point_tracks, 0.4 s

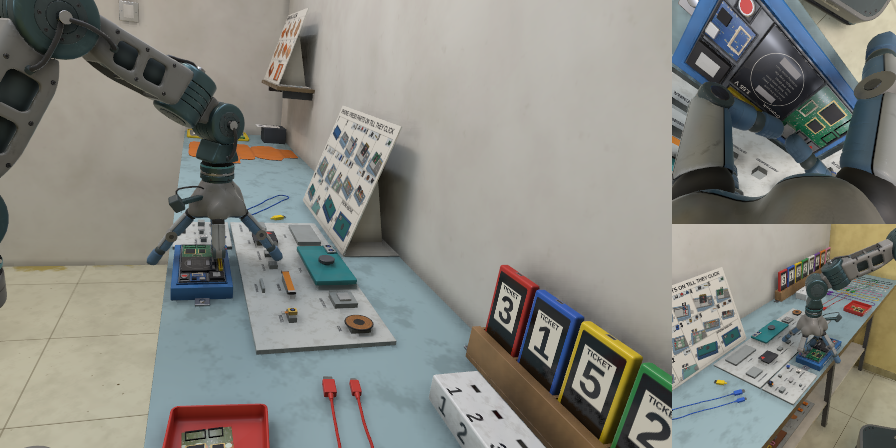R -226 70 892, -8 94 32, -27 -33 90, 10, tips 0 -14 127, 114 0 146, 0 15 128, -114 0 146. Camera 389, 11 -94 -31
0: (216.4, 199.1, 0.853)
1: (216.6, 262.7, 0.878)
2: (216.0, 256.4, 0.905)
3: (0.000, -0.014, 0.127)
4: (0.114, 0.000, 0.146)
5: (0.000, 0.015, 0.128)
6: (-0.114, 0.000, 0.146)

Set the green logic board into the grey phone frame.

0: (215.3, 192.6, 0.859)
1: (215.5, 256.1, 0.884)
2: (214.9, 249.7, 0.912)
3: (0.000, -0.015, 0.128)
4: (0.117, 0.000, 0.144)
6: (-0.117, 0.000, 0.144)
